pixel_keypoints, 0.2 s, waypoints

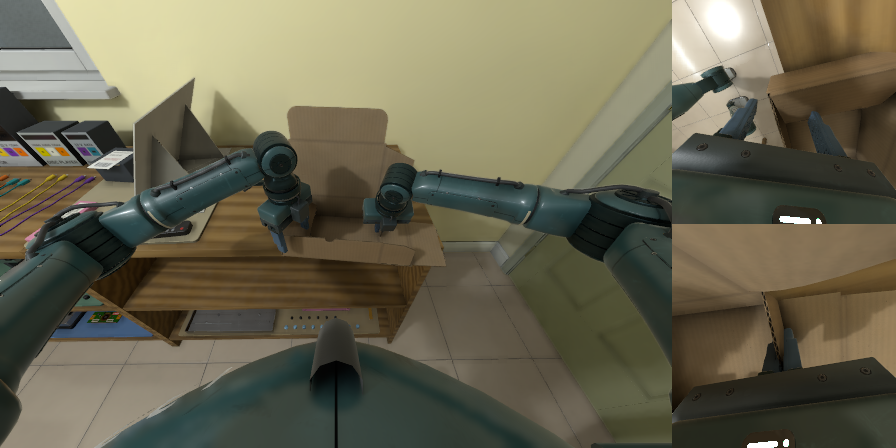R 121 10 619, 0 42 91, 100 0 0, 2. L -99 26 527, 1 68 73, 52 -63 58, 72. Base. Head 0 45. Camera 1262, 0 -71 -71

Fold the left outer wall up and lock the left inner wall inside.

R551480520539510516544510516 L444454525470497513437530524 B500500500
